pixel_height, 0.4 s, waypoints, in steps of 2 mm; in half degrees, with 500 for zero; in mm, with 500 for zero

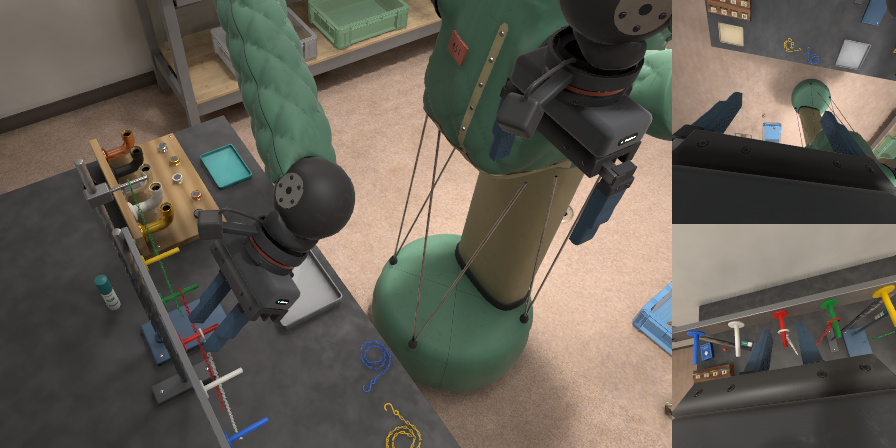R -148 612 341, -61 70 -36, -51 0 86, 34. L 197 405 379, 0 100 0, -46 0 89, 110. Camera 1827, 0 77 63, 100 -1 0

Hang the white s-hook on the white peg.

R202330608500500500500 L540185711500500500500
